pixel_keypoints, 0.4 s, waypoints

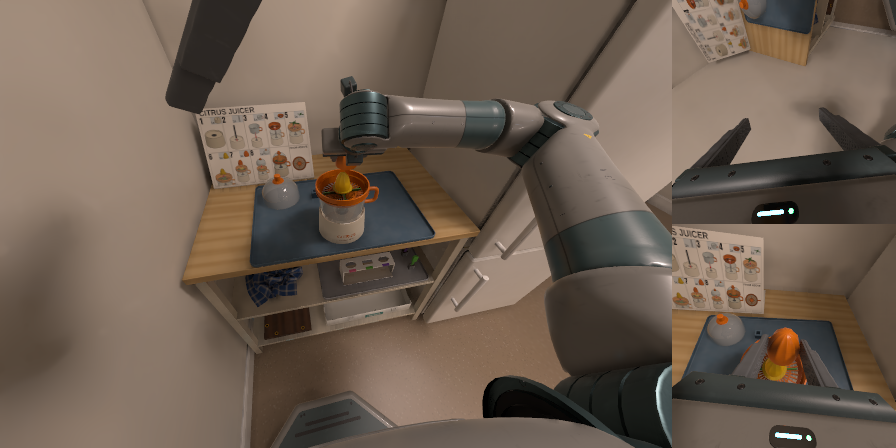R 28 -182 601, -5 -10 99, 100 -5 5, 57. L -136 -168 191, -69 31 65, 26 95 -18, 128. Base. Head -12 45. Camera 568, 0 -70 -71

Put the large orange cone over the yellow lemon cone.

R510387479492403483518402483 L395061496 B500500500
